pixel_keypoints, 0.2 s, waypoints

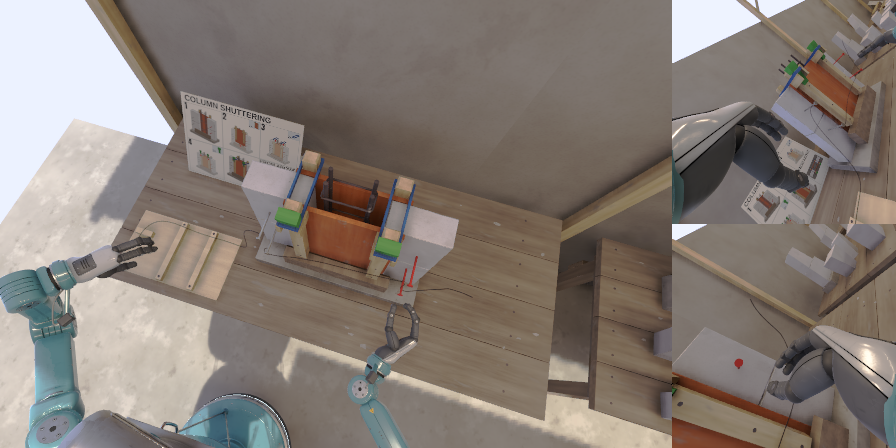R 169 221 934, -3 -99 16, 98 0 19, 22, tips 15 28 125, 21 66 125, 4 65 125. L -466 77 860, 40 -8 92, -76 54 37, 66, tips 15 -6 125, 21 -87 126, 4 -87 126. Base. Camera 1203, 2 -36 -93

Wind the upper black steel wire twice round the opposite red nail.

R548694497552623487562625498t500500500i500500501 L254560500295561501316531498t500501500i500500500m500500500 B500500500
